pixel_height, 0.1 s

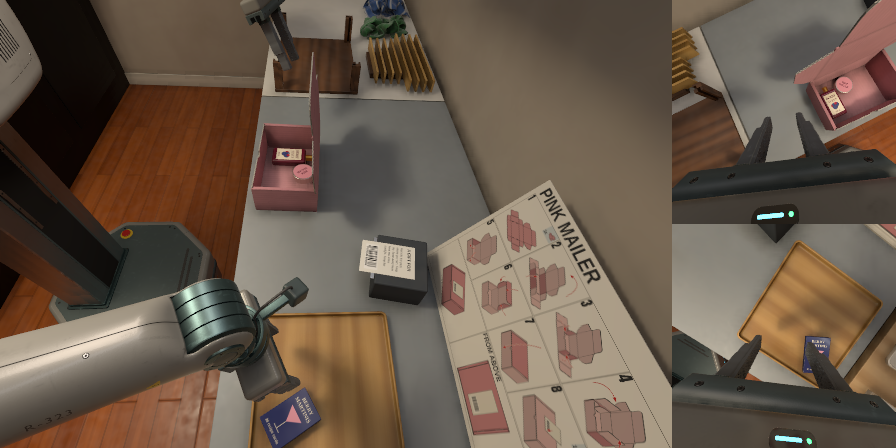R -57 577 132, 18 98 10, 47 1 -88, 82. L -96 458 865, 41 90 -13, -28 -2 -96, 45. Base. Camera 660, 5 81 58, 100 -6 0

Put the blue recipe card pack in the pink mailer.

R284404074499493499500 L289059202 B500500500
